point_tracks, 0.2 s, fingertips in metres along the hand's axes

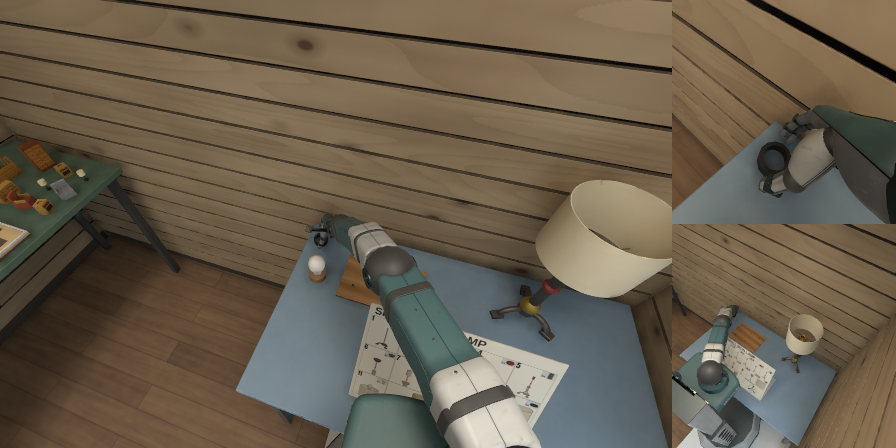R -52 45 1153, -31 61 73, 11 -74 66, 66, tips 15 6 125, 24 88 126, 6 87 126. Base. Camera 1692, 0 -63 -78
0: (330.7, 214.8, 1.065)
1: (319.0, 244.7, 1.124)
2: (322.3, 226.6, 1.181)
3 thumb: (0.015, 0.006, 0.125)
4 index: (0.024, 0.088, 0.126)
5 middle: (0.006, 0.087, 0.126)
base: (0.000, 0.000, 0.000)

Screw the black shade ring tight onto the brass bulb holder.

0: (331.0, 217.1, 1.074)
1: (319.3, 246.6, 1.133)
2: (322.5, 228.5, 1.190)
3 thumb: (0.015, 0.006, 0.124)
4 index: (0.024, 0.088, 0.125)
